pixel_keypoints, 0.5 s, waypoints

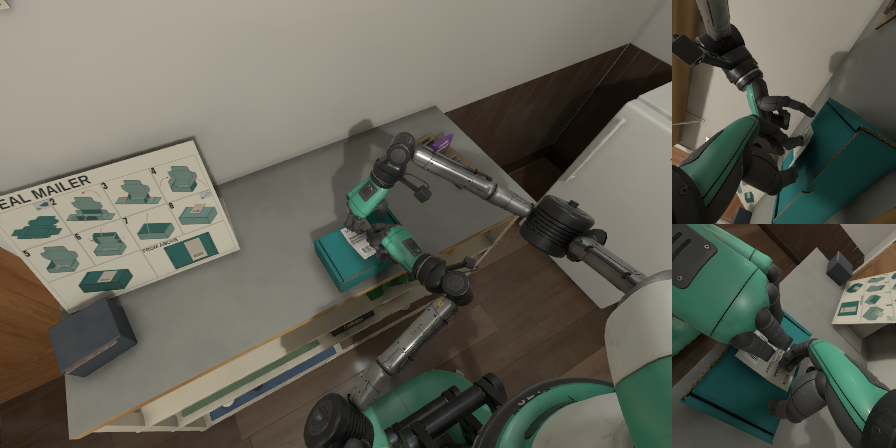R 85 -5 822, 17 43 89, -85 52 -9, 51, tips 15 14 124, 24 79 125, 7 80 125, -10 40 66, -21 39 59. L 94 51 768, -58 17 79, 30 95 2, 25, tips 16 -25 124, 24 -65 126, 7 -64 125, -10 -41 63, -21 -39 56. Base. Camera 1578, 0 -53 -85

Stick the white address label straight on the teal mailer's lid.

R527465515546487512520511513t500500500i502512500m500508502r500500500l500500500 L576517492544549494540526505t499497501i500500500m500500501r500500502l500500504 B500500500
